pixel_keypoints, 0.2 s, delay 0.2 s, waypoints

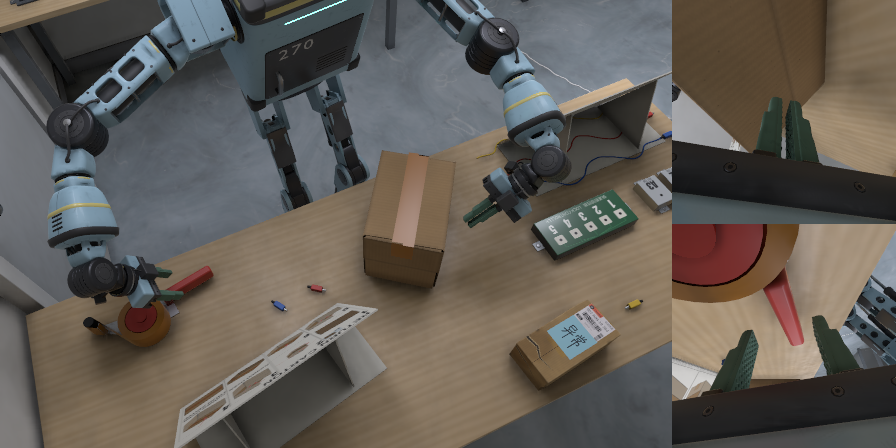R -384 141 1253, 49 16 85, -54 -72 44, 55. L 307 -10 1224, -72 56 41, 67 73 17, 6. Base. Camera 1958, -5 -52 -85

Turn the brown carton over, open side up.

R298555428349589429343542428 L678446500637499500628484499 B500501500
